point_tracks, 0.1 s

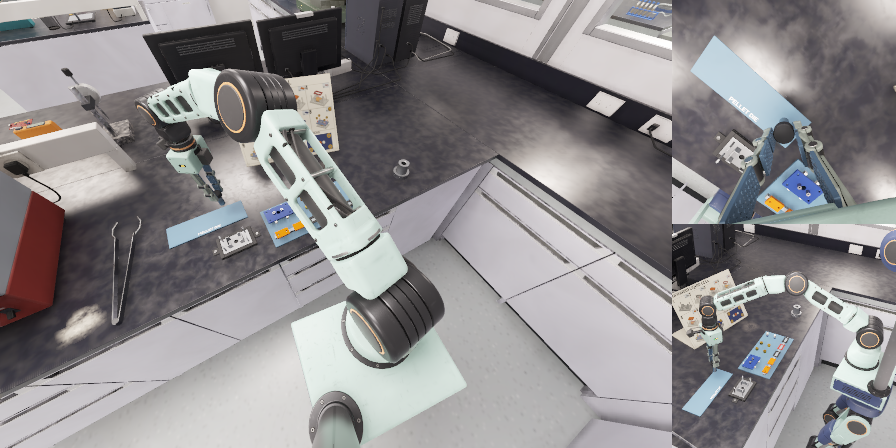R -405 -109 748, 0 56 83, 6 -83 56, 31. Base. Camera 1530, 0 -55 -83
0: (194.9, 162.2, 0.648)
1: (210.8, 196.2, 0.734)
2: (216.3, 184.8, 0.762)
base: (0.000, 0.000, 0.000)

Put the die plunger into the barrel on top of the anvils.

0: (203.1, 150.0, 0.626)
1: (219.1, 185.4, 0.714)
2: (223.5, 176.2, 0.737)
